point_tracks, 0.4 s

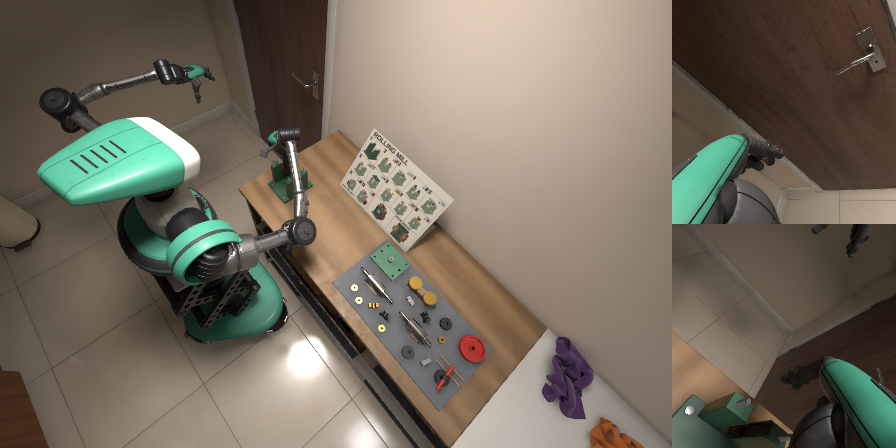R -222 -283 1275, 8 40 91, -65 -67 35, 96, tips 15 -11 123, 24 102 126, 6 105 126, -10 40 69, -21 39 62. L -535 -552 1293, -1 28 96, -36 90 -26, 96, tips 15 12 123, 21 -106 124, 4 -106 125, -13 -107 122, -28 -104 102. Base. Camera 1187, 7 -46 -88
0: (272.2, 133.3, 1.165)
1: (288.6, 161.6, 1.254)
2: (271.6, 144.5, 1.295)
3: (0.015, -0.011, 0.123)
4: (0.024, 0.102, 0.126)
5: (0.006, 0.105, 0.126)
6: (-0.010, 0.040, 0.069)
7: (-0.021, 0.039, 0.062)
10: (191.6, 65.9, 1.178)
11: (197.5, 99.3, 1.278)
12: (210.7, 77.1, 1.308)
13: (0.015, 0.012, 0.123)
14: (0.021, -0.106, 0.124)
15: (0.004, -0.106, 0.125)
16: (-0.013, -0.107, 0.122)
17: (-0.028, -0.104, 0.102)
base: (0.000, 0.000, 0.000)

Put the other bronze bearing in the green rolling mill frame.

0: (284.1, 146.0, 1.121)
1: (296.2, 172.7, 1.215)
2: (285.0, 158.7, 1.246)
3: (0.015, 0.010, 0.124)
4: (0.023, 0.086, 0.125)
5: (0.006, 0.084, 0.125)
6: (-0.010, 0.040, 0.066)
7: (-0.021, 0.039, 0.060)
10: (191.6, 66.0, 1.177)
11: (197.6, 99.4, 1.278)
12: (210.7, 77.1, 1.308)
